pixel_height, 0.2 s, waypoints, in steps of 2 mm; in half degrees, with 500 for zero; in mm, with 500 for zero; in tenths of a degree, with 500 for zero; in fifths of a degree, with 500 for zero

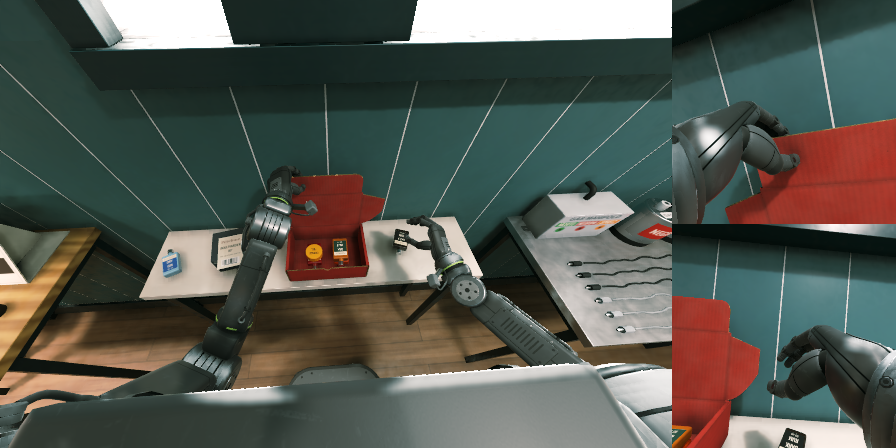R 201 502 353, -60 49 63, 24 -64 73, 28, tips 13 19 105, 18 60 106, 3 60 105, -10 61 102, -23 62 92. L -96 402 442, 33 65 69, 38 58 -72, 16, tips 13 -22 105, 18 -51 106, 3 -50 106, -10 -52 102, -23 -53 92. Base. Head -4 53. Camera 1492, 0 80 60, 100 0 0

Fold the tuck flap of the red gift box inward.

R407224494488495532499t500500500i500500500m500500500r500500500l500500500 L299179545500500500495t499500500i500506500m500506500r500505500l500499500 B500500500 E500499
